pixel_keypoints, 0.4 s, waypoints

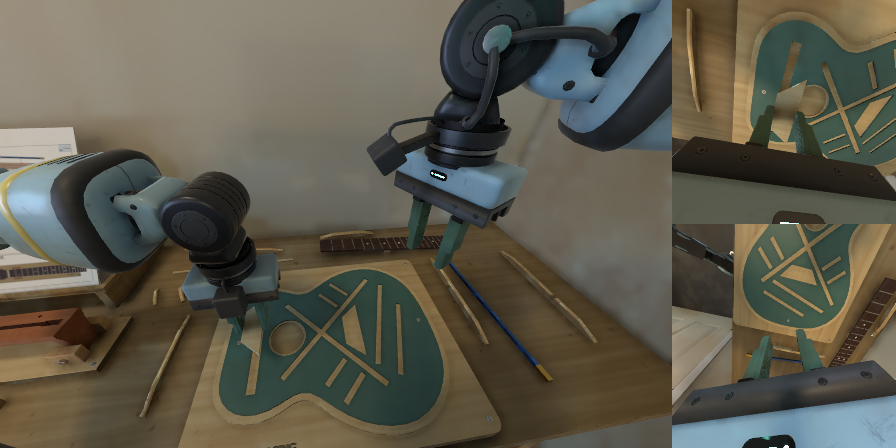R 121 32 294, 0 82 57, -55 -48 68, 34. L -136 159 364, 1 83 56, 99 -9 12, 29. Base. Camera 410, 0 -82 -57

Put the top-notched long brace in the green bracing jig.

R656438735636561684617528684 L470557552482633538470636548 B500500500
